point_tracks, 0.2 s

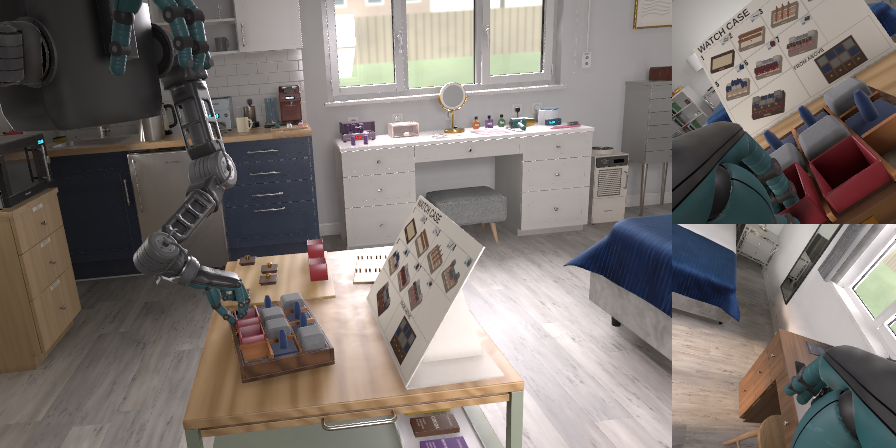R -193 -176 600, 7 96 28, 91 6 -41, 96, tips 15 -12 123, 21 106 124, 4 106 125, -13 107 122. L -221 207 1225, 27 91 33, -92 34 -20, 0, tips 15 -40 124, 24 -53 125, 6 -53 125, -10 -42 56. Base. Camera 590, -7 -96 -28
0: (138.3, -61.7, 0.566)
1: (116.8, 63.8, 0.624)
2: (200.1, 56.8, 0.576)
3: (0.015, -0.012, 0.123)
4: (0.021, 0.106, 0.124)
5: (0.004, 0.106, 0.125)
6: (-0.013, 0.107, 0.122)
10: (216.4, 269.1, 1.185)
11: (230.4, 318.6, 1.223)
12: (239.1, 315.2, 1.227)
13: (0.015, -0.040, 0.124)
14: (0.024, -0.053, 0.125)
15: (0.006, -0.053, 0.125)
16: (-0.010, -0.042, 0.056)
base: (0.000, 0.000, 0.000)

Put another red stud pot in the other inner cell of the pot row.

0: (138.3, -62.0, 0.566)
1: (116.8, 63.7, 0.623)
2: (200.2, 56.5, 0.575)
10: (216.9, 272.6, 1.188)
11: (230.9, 321.9, 1.225)
12: (239.5, 318.5, 1.229)
13: (0.016, -0.050, 0.120)
14: (0.023, -0.047, 0.123)
15: (0.006, -0.048, 0.122)
